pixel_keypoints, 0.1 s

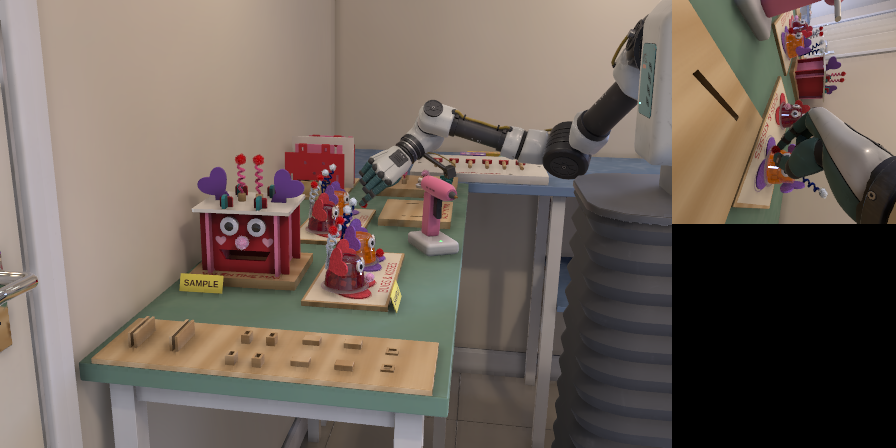R 65 -54 1641, -66 67 33, -30 16 -94, 0, tips 15 35 124, 17 55 125, 6 44 64, -10 42 57, -22 41 52. Base. Camera 434, 0 -96 -27

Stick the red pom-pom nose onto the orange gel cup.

R560420510521466509519469509t501509497i501491496m500501499r500501499l500500500 B500500500
